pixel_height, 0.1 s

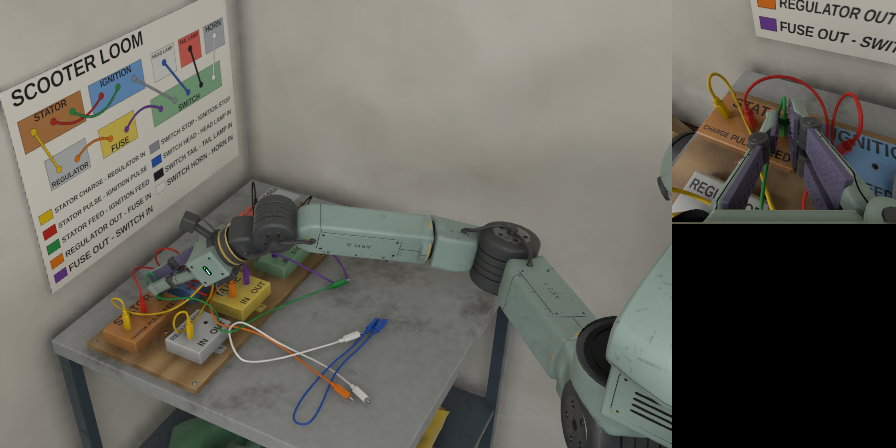R -301 816 1049, -82 56 12, 15 0 99, 9. Base. Camera 892, -1 56 83, 100 1 0

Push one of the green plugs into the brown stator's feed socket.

R161288061500500498491 B500500500
